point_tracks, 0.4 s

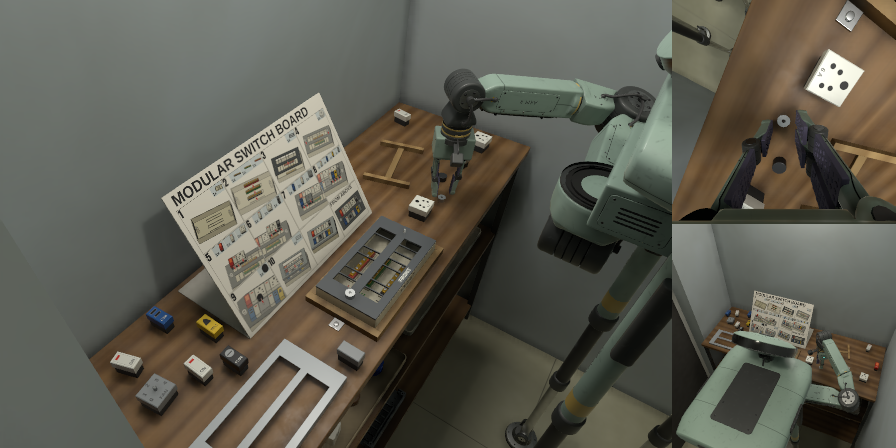R 256 -90 1149, -1 73 69, -100 -7 5, 29. Base. Camera 1566, 1 -73 -69
0: (452.1, 142.2, 1.067)
1: (453.5, 185.6, 1.148)
2: (432.6, 184.2, 1.151)
base: (0.000, 0.000, 0.000)

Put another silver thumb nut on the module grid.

0: (450.3, 151.2, 1.082)
1: (451.8, 193.4, 1.163)
2: (431.2, 192.1, 1.166)
